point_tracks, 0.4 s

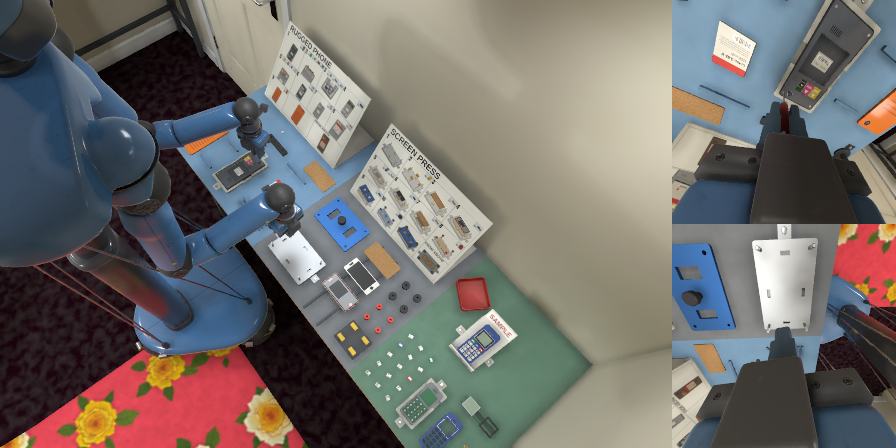R -142 23 1377, 0 41 91, -68 67 -30, 0. L -260 -240 1533, 0 40 92, -84 -50 21, 14. Base. Camera 1407, 0 -40 -92
0: (283.7, 213.8, 1.267)
1: (290.1, 228.5, 1.380)
2: (285.3, 233.0, 1.374)
10: (251.2, 130.3, 1.423)
11: (253.1, 148.9, 1.537)
12: (261.2, 153.6, 1.530)
base: (0.000, 0.000, 0.000)

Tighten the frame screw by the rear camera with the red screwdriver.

0: (283.9, 213.7, 1.267)
1: (290.3, 228.4, 1.380)
2: (285.4, 232.9, 1.374)
10: (251.4, 130.1, 1.421)
11: (254.5, 150.2, 1.533)
12: (260.0, 152.1, 1.530)
